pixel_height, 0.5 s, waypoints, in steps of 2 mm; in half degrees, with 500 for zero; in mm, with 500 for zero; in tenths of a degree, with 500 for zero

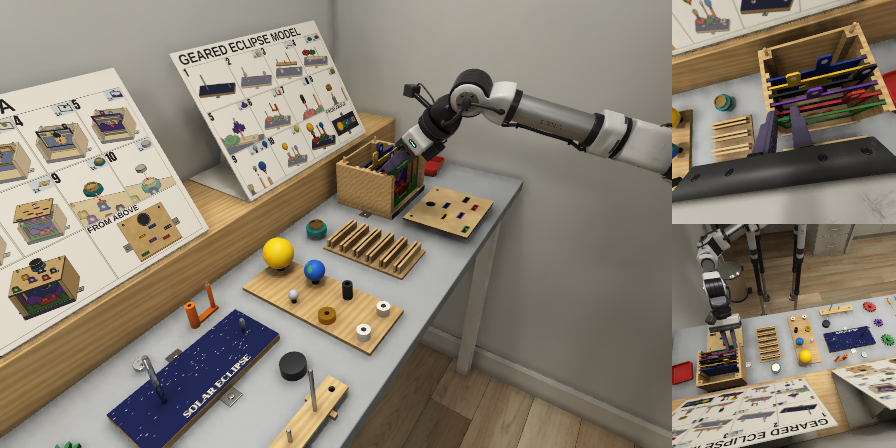R 104 387 811, -54 76 37, 58 1 82, 19. Base. Camera 1260, -2 55 83, 100 4 0

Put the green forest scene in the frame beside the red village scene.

R392163436500500500515 B500500500
